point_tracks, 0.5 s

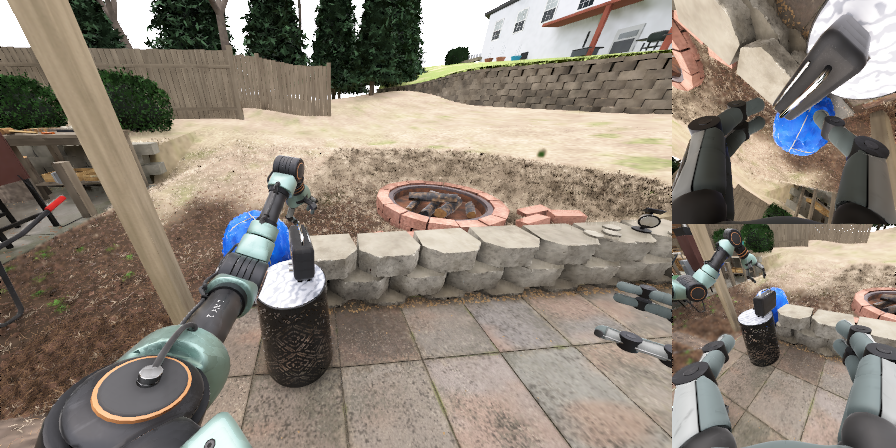R 426 133 334, -55 -19 81, 83 -27 49, 113, tips 0 -65 146, 12 64 147, -12 65 147. L -118 -36 834, 6 51 86, -70 64 -33, 54, tips 0 42 145, 12 -29 147, -12 -29 147. Head 40 28. Camera 1107, 0 -88 -47
0: (801.5, 370.9, 0.236)
1: (611.2, 334.8, 0.301)
2: (628.9, 293.2, 0.367)
3: (0.000, -0.065, 0.146)
4: (0.012, 0.064, 0.147)
5: (-0.012, 0.065, 0.147)
10: (296.5, 193.3, 0.731)
11: (295.7, 219.6, 0.822)
12: (310.5, 207.2, 0.846)
13: (0.000, 0.042, 0.145)
14: (0.012, -0.029, 0.147)
15: (-0.012, -0.029, 0.147)
head: (0.698, 0.489)

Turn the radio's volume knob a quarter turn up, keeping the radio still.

0: (801.4, 370.9, 0.236)
1: (611.2, 334.9, 0.301)
2: (628.9, 293.2, 0.367)
4: (0.012, 0.065, 0.147)
10: (282.6, 197.2, 0.747)
11: (288.4, 218.9, 0.848)
12: (300.1, 212.1, 0.854)
13: (0.000, 0.027, 0.146)
14: (0.012, -0.022, 0.146)
15: (-0.012, -0.022, 0.146)
